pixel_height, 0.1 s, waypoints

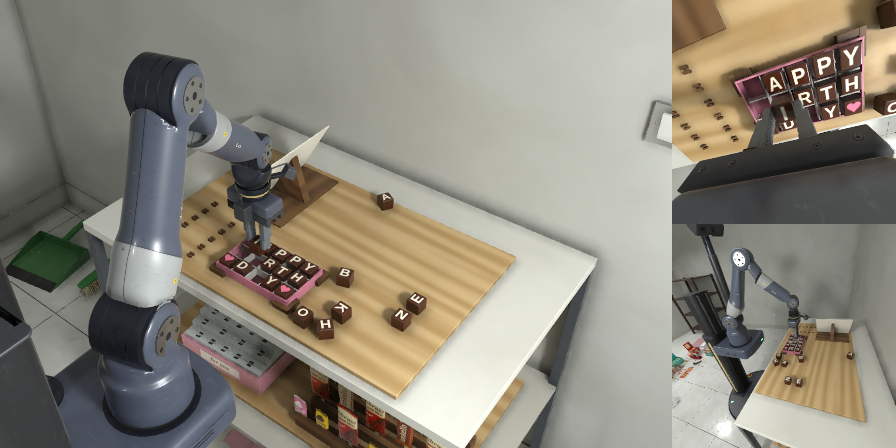R -160 998 1170, 1 100 1, 78 0 -62, 29. Base. Camera 1085, 0 63 77, 100 0 0

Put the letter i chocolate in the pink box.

R252240087500498501498 B500500500
